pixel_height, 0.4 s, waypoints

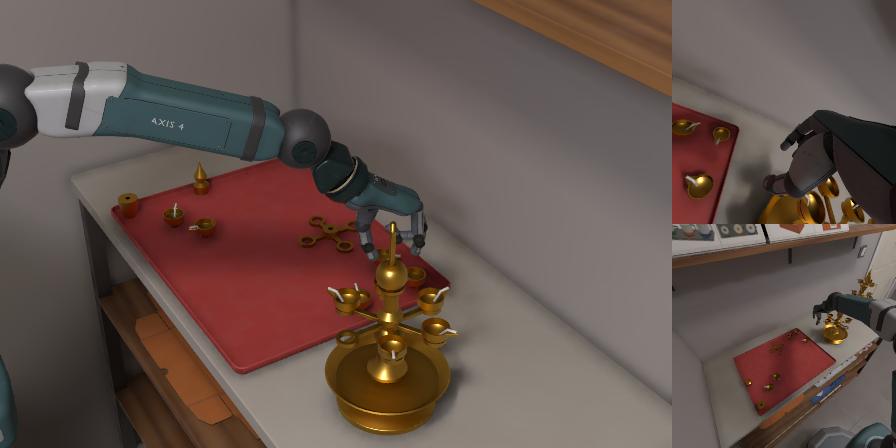R 83 777 1114, 8 100 5, 99 -8 12, 28, tips 15 17 124, 15 77 125, 6 44 74. Base. Camera 930, 0 55 83, 100 0 0

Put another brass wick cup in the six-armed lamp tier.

R414257062537528508501t500500500i500500500m500499500 B500500500
